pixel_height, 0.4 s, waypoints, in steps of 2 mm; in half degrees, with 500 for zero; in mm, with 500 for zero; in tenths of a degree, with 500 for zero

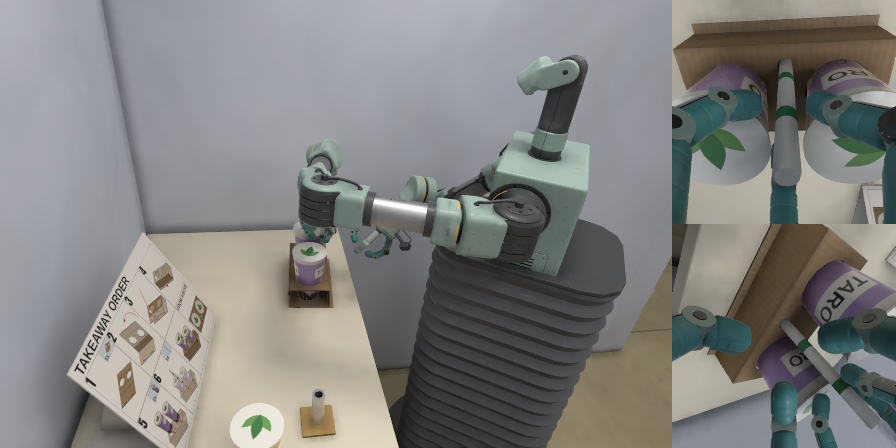R 103 732 1061, -64 76 -9, -76 -64 -6, 45, tips 0 -30 132, 26 15 133, -27 15 133. L -2 705 1092, 0 100 1, 52 1 -85, 33, tips 0 24 146, 21 -12 147, -21 -12 147. Base. Camera 1677, 3 52 85, 100 -5 0

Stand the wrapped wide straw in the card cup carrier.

R357249472500500500501t500499499i500500500m501500500 L325208528511500512501t500500500i499501500m500500500 B500500500
